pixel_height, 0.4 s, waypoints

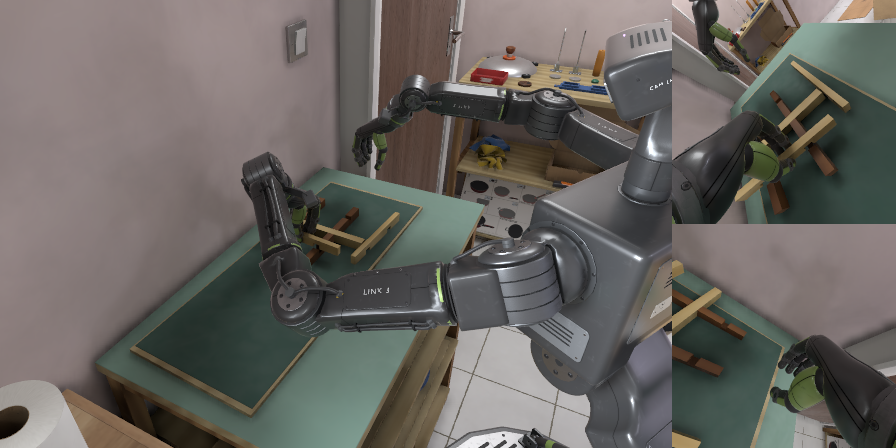R 79 585 1154, 0 100 -2, -82 1 57, 30, tips 16 25 124, 21 70 125, 4 70 125, -12 70 122, -27 72 110. L -79 649 932, -5 100 2, -61 -2 -79, 8, tips 16 -33 125, 21 -56 126, 5 -55 125, -13 -52 122, -28 -52 109. Base. Camera 703, -1 56 83, 100 1 0

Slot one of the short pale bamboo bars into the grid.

R369162118t500500500i500501500m500500500r500500500l500500500 L304236045500500500492t499488497i499507498m499502499r501503499l500500500 B500500500
